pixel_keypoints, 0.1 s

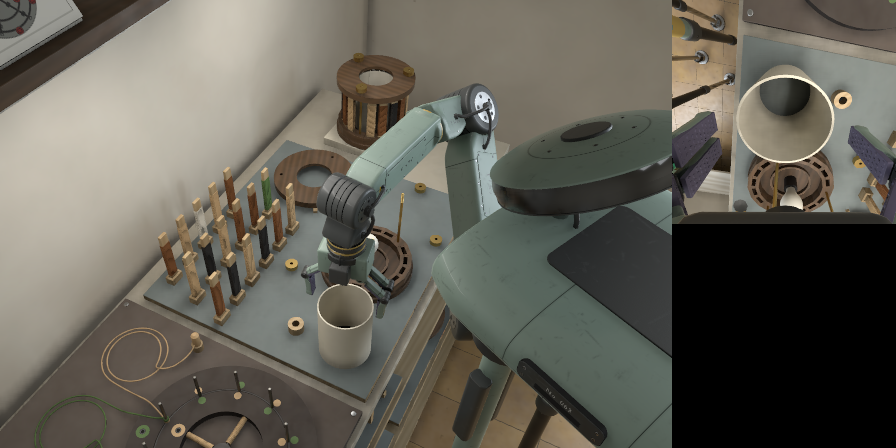R 18 135 1105, 1 69 72, -95 -21 22, 119. Base. Camera 1916, 0 -70 -72

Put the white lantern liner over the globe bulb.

R509546503546626503473598502 B500500500
